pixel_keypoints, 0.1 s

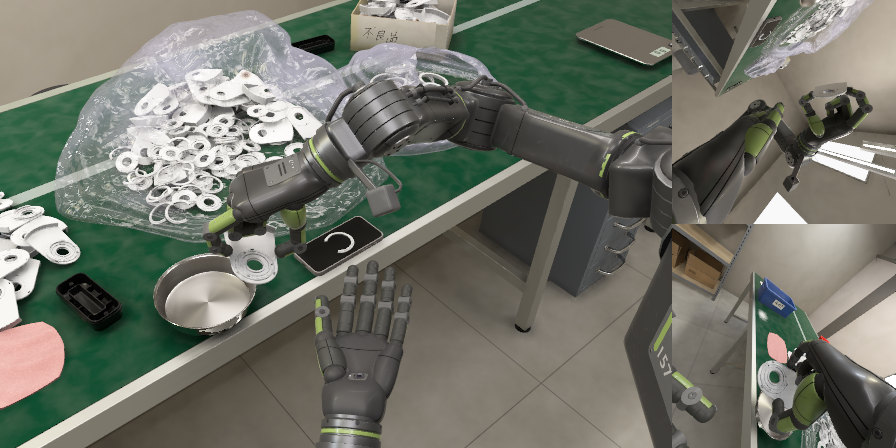R -98 37 738, -26 72 64, -94 -3 -35, 32, tips 15 15 110, 16 79 110, 6 45 63, -10 43 56, -22 41 51. L 6 58 641, -6 -97 -22, -25 23 -94, 28, tips 56 -104 74, 26 -141 100, 5 -153 102, -17 -144 97, -39 -123 85. Camera 725, 0 -75 -66

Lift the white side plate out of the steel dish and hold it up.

R451424467444545466413550467t500506499i501493498m500499500r500500500l501499501 L512743500500593503511573497t501499500i501498497m500500500r500500500
